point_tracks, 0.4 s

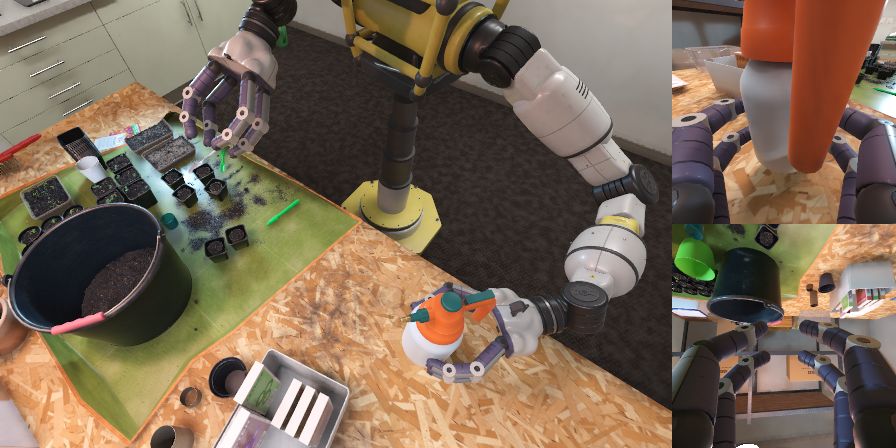R -274 -193 756, -40 91 5, 86 40 -32, 51, tips 29 -38 235, 29 38 235, -29 38 234, -29 -38 235. L 213 261 770, -96 24 12, -13 -81 57, 100, tips 29 64 234, 29 -61 234, -29 -64 234, -29 66 234. Camera 896, -5 -57 -82
0: (234.5, 88.4, 0.750)
1: (202.4, 133.0, 0.767)
2: (225.6, 142.9, 0.744)
3: (0.029, -0.038, 0.235)
4: (0.029, 0.038, 0.235)
5: (-0.029, 0.038, 0.234)
6: (-0.029, -0.038, 0.235)
10: (480.3, 325.9, 0.755)
11: (420.3, 311.4, 0.804)
12: (435.2, 363.6, 0.736)
13: (0.029, 0.064, 0.234)
14: (0.029, -0.061, 0.234)
15: (-0.029, -0.064, 0.234)
16: (-0.029, 0.066, 0.234)

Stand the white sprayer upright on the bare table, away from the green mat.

0: (234.6, 88.3, 0.750)
1: (202.4, 132.8, 0.768)
2: (225.6, 142.8, 0.745)
3: (0.029, -0.039, 0.235)
4: (0.029, 0.039, 0.236)
10: (518.7, 341.3, 0.753)
11: (457.1, 329.4, 0.796)
12: (473.7, 376.6, 0.736)
13: (0.030, 0.040, 0.231)
14: (0.029, -0.024, 0.227)
15: (-0.029, -0.027, 0.228)
16: (-0.029, 0.030, 0.229)
